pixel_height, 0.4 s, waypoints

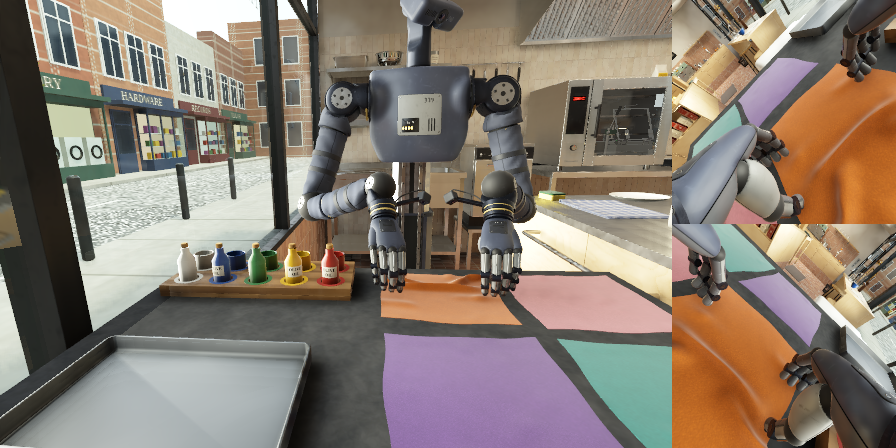R 120 299 714, 0 100 -4, 3 -4 -100, 53, tips 15 13 125, 21 82 126, 4 80 126, -12 79 122, -28 81 109. L 312 299 683, -1 100 -4, 35 4 94, 53, tips 15 -12 125, 21 -79 125, 4 -80 126, -12 -80 122, -27 -82 109. Base. Camera 325, -1 23 97, 100 2 0

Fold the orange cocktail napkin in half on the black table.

R393279026500500500493t500504500i500496499m500499499r500500500l500500500 L487282027500500500495t500497500i500502500m500501500r500500500l500501500
